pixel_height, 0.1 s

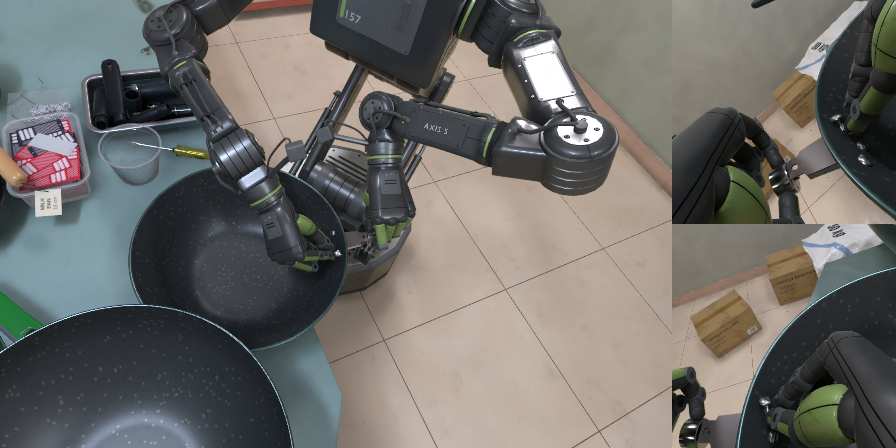R 93 659 362, 77 63 9, -2 16 -99, 0, tips 15 40 125, 17 51 125, 6 44 71, -10 40 63, -21 39 57. L 172 664 396, 4 96 -27, -17 27 95, 12, tips 17 -28 107, 17 -65 109, 6 -44 63, -10 -43 57, -22 -42 51. Camera 750, 13 83 54, 99 -16 0

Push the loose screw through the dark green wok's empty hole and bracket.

R328253091495494506500t500504499i500498500m500500499r500501499l501500499 L371240086500500500488t500498499i501506497m500500500r500500499l500500500
